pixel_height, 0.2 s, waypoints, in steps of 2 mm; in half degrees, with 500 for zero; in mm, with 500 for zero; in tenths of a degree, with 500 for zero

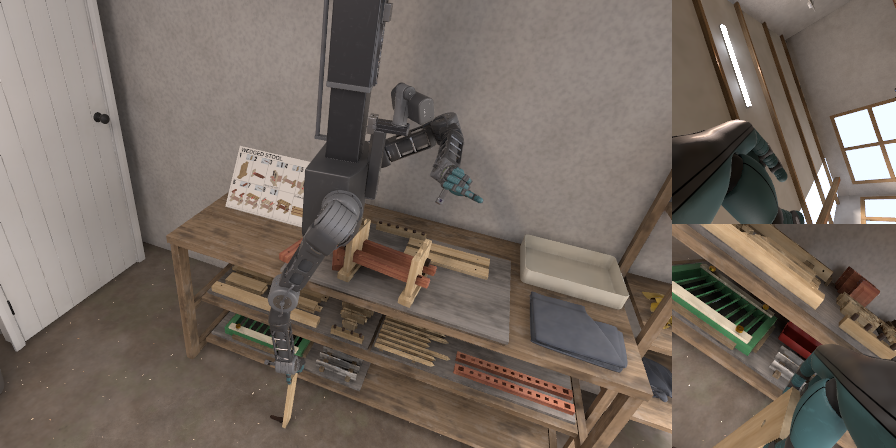R -50 1470 1142, -1 100 -1, 35 1 94, 34, tips 15 14 124, 15 81 125, 6 45 62, -10 43 55. L 393 461 931, 50 -1 -87, 77 47 44, 22, tips 16 -21 124, 15 -72 125, 7 -43 74, -10 -40 66. Base. Camera 1811, 5 52 85, 100 -9 0

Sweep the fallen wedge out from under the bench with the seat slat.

R292374170500500500485t502521496i502479497 L472196675500500500500 B444508500
